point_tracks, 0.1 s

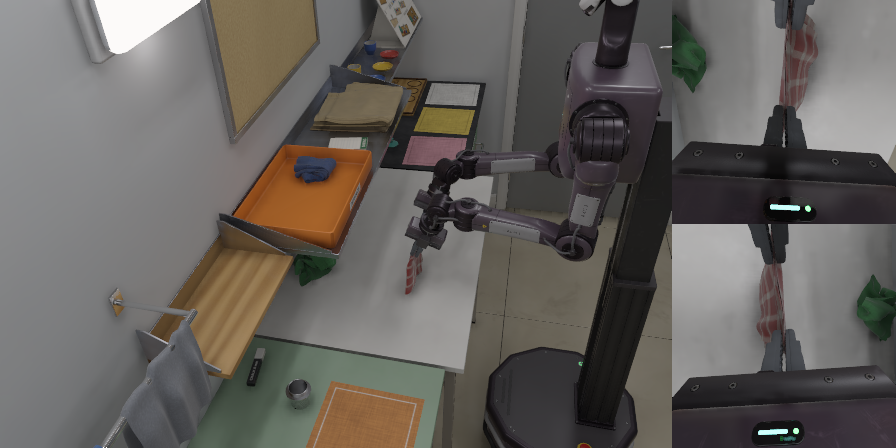R 268 22 1887, -36 88 29, -92 -39 4, 4. L 241 85 1810, -23 61 76, 92 39 -4, 3. Base. Camera 1324, -8 -80 -59
0: (434.9, 195.9, 1.852)
1: (422.8, 231.3, 1.887)
2: (415.9, 228.4, 1.888)
10: (428.1, 226.9, 1.719)
11: (417.9, 252.4, 1.809)
12: (410.9, 249.5, 1.810)
base: (0.000, 0.000, 0.000)

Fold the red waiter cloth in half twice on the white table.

0: (441.1, 200.6, 1.856)
1: (425.9, 234.8, 1.891)
2: (420.0, 231.8, 1.891)
10: (434.8, 231.7, 1.723)
11: (420.7, 255.7, 1.814)
12: (414.8, 252.8, 1.813)
